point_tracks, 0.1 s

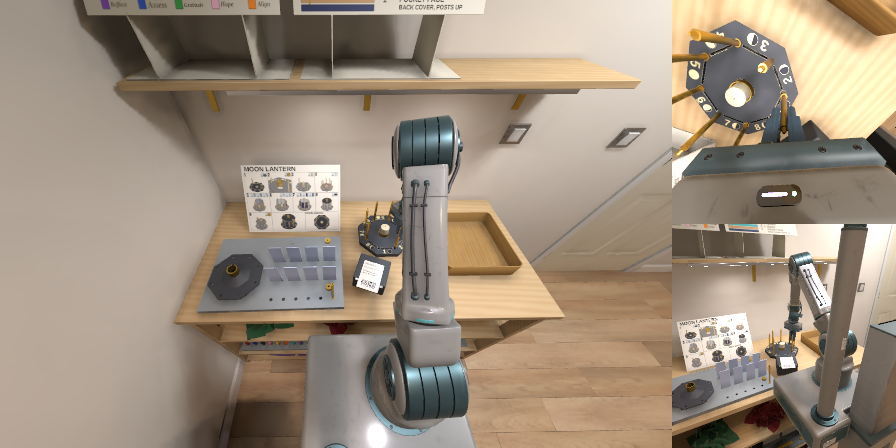R 251 33 880, 0 66 75, 53 64 -56, 9. Base. Head -1 49. Camera 811, 0 -66 -75
0: (406.1, 209.8, 0.790)
1: (396.3, 229.0, 0.888)
2: (401.4, 233.9, 0.872)
base: (0.000, 0.000, 0.000)
head: (-0.010, 0.850)

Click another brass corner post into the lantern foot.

0: (406.0, 210.2, 0.792)
1: (396.9, 230.0, 0.887)
2: (400.5, 233.4, 0.876)
head: (-0.010, 0.849)
